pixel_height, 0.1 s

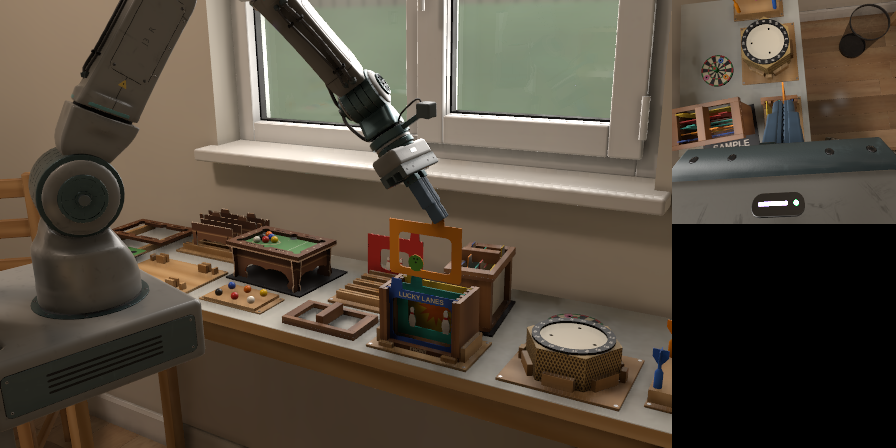R 151 334 1124, 50 80 -33, -55 0 -84, 1. Base. Camera 578, -1 29 96, 100 3 0

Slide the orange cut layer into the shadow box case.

R437220232500500499499 B500500500
